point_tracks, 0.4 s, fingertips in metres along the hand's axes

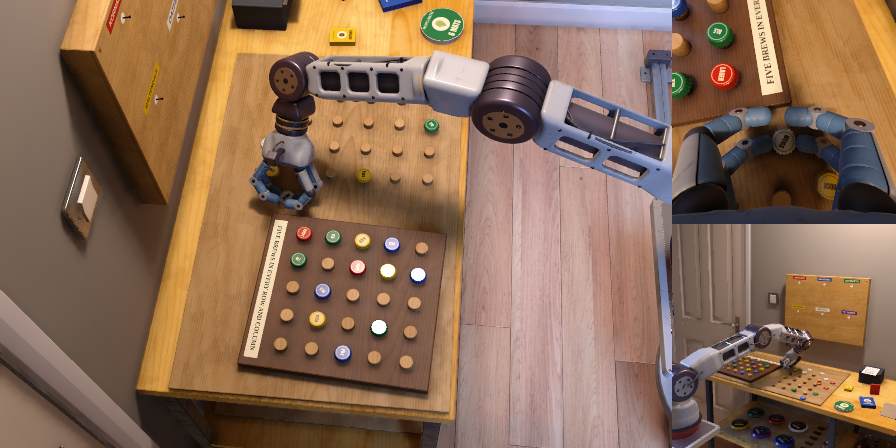R -101 -38 1566, -13 87 47, -94 -26 21, 11, tips 18 -18 128, 18 9 125, -18 20 130, -18 -20 131. Base. Camera 1370, -6 -48 -88
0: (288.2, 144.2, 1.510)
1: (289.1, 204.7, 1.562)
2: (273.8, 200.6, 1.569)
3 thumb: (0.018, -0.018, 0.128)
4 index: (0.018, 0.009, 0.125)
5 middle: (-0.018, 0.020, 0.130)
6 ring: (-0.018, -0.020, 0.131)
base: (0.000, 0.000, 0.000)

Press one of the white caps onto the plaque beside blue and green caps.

0: (289.4, 139.4, 1.477)
1: (288.6, 200.8, 1.531)
2: (276.2, 197.5, 1.536)
3 thumb: (0.018, -0.016, 0.127)
4 index: (0.018, 0.005, 0.124)
5 middle: (-0.018, 0.005, 0.123)
6 ring: (-0.018, -0.005, 0.123)
